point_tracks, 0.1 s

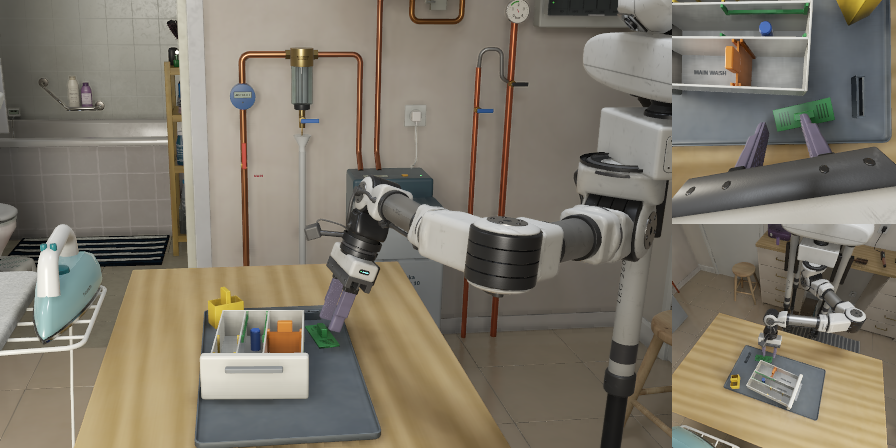R -7 162 1416, -35 92 16, -29 -27 92, 45. Camera 604, 1 -96 -28
0: (355.6, 253.3, 1.397)
1: (336.2, 324.4, 1.387)
2: (325.5, 310.2, 1.446)

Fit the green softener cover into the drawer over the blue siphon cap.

0: (350.3, 250.7, 1.410)
1: (331.1, 321.1, 1.400)
2: (320.7, 307.2, 1.459)
